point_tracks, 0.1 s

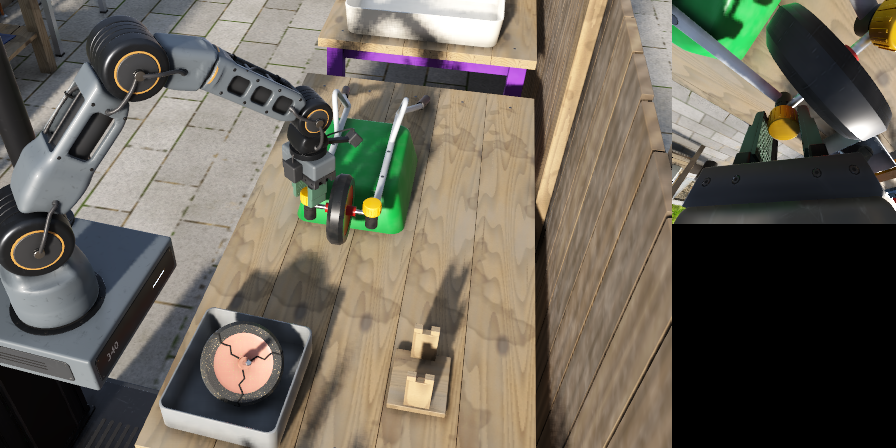R -52 -60 1345, -1 74 68, 67 51 -55, 34. Camera 1026, 1 -74 -68
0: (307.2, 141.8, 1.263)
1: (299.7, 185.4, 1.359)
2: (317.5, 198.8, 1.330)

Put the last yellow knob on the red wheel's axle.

0: (307.0, 142.4, 1.265)
1: (297.1, 184.1, 1.365)
2: (319.8, 201.2, 1.328)
